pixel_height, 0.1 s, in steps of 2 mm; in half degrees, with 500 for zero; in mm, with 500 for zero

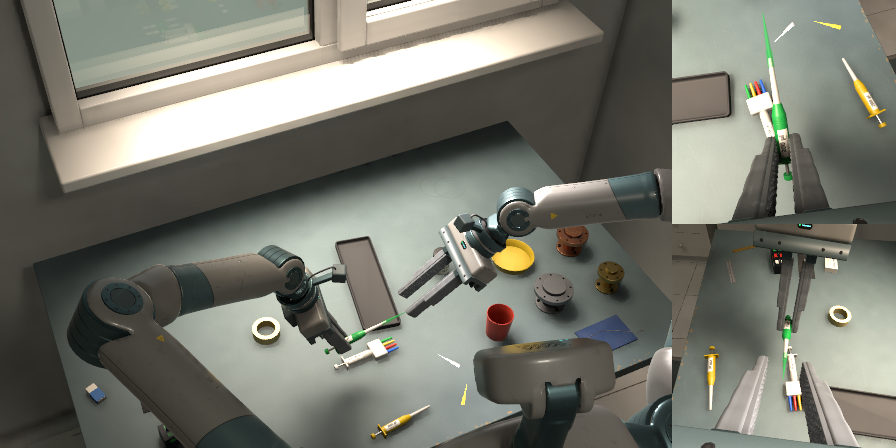R 140 1292 1056, -68 71 -18, -26 0 97, 36. L 15 1375 1024, 41 90 11, 25 0 -97, 13. Camera 2231, 0 72 70, 100 0 0

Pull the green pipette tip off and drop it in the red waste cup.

R409300469 L341341428500500500487
